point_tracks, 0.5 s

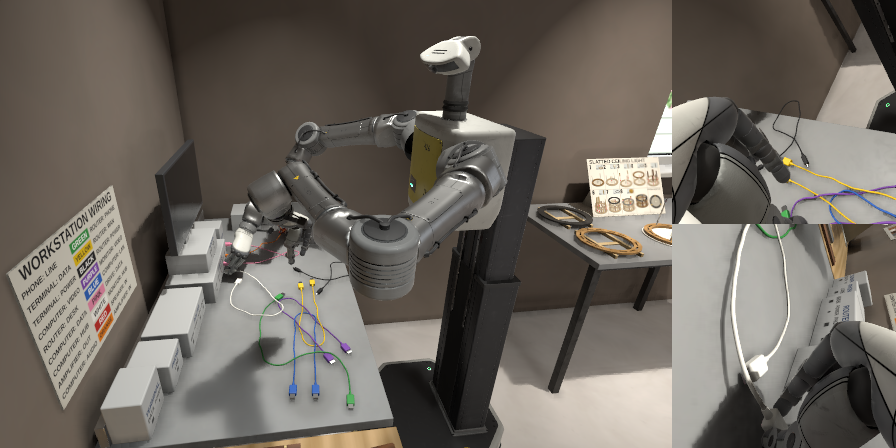R -382 164 1391, -55 79 27, 14 41 -90, 6, tips 16 35 134, 17 65 136, 7 49 67, -11 47 60. L -100 81 994, -10 88 46, -46 37 -81, 19, tips 15 -26 134, 16 -76 135, 7 -47 80, -11 -43 71. Base. Camera 776, 1 -91 -42
0: (246.1, 242.5, 1.358)
1: (230.5, 266.3, 1.402)
2: (229.7, 269.9, 1.379)
3: (0.016, 0.035, 0.134)
4: (0.017, 0.065, 0.136)
5: (0.007, 0.049, 0.067)
6: (-0.011, 0.047, 0.060)
10: (299.0, 212.9, 0.939)
11: (292.5, 257.5, 0.978)
12: (300.6, 251.0, 1.010)
13: (0.015, -0.026, 0.134)
14: (0.016, -0.076, 0.135)
15: (0.007, -0.047, 0.080)
16: (-0.011, -0.043, 0.071)
base: (0.000, 0.000, 0.000)

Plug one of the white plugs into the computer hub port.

0: (244.7, 242.2, 1.358)
1: (229.1, 266.7, 1.399)
2: (228.5, 269.4, 1.380)
3: (0.020, 0.046, 0.131)
4: (0.019, 0.053, 0.133)
10: (299.0, 212.9, 0.939)
11: (292.6, 257.4, 0.979)
12: (300.6, 251.0, 1.010)
13: (0.015, -0.025, 0.134)
